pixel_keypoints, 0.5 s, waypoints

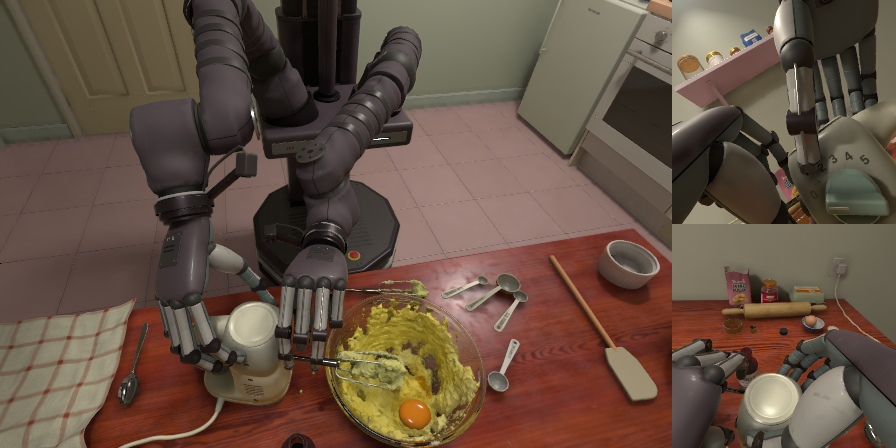R -111 126 482, 45 72 52, -27 67 -70, 67, tips 25 4 140, 22 84 140, 4 88 140, -15 81 136, -27 84 121. L -51 166 461, -10 98 -18, 8 19 98, 62, tips 21 43 127, 20 -44 137, 6 -24 86, -12 -47 134, -21 -30 56. Camera 586, 3 -71 -70

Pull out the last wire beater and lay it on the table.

R349555503423615492399687514t496556484i497467492m501483496r502494499l500500500 L468577540463711543450730541t500500500i500501500m500500500r500500500l500500500
